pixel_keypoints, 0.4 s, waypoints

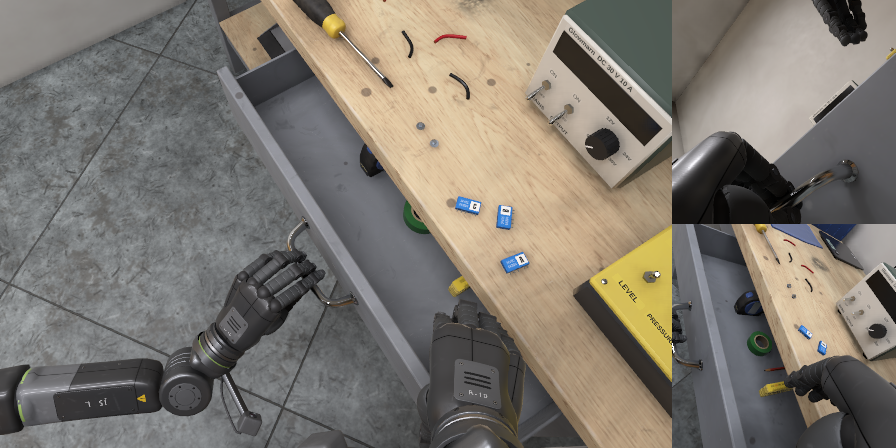R 99 150 510, 3 37 93, 24 -90 36, 96, tips 15 -12 123, 21 106 124, 4 106 125, -13 107 122, -28 104 102. L -32 70 712, 73 -51 46, -17 51 84, 0, tips 16 -42 123, 22 -51 126, 6 -49 124, -12 -59 121, -28 -53 109. Camera 1482, -3 -37 -93

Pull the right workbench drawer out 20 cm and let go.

R624704500590821500610642500 L383674493456598493457589493t505463477i497525486m499508495r501504498l501502499
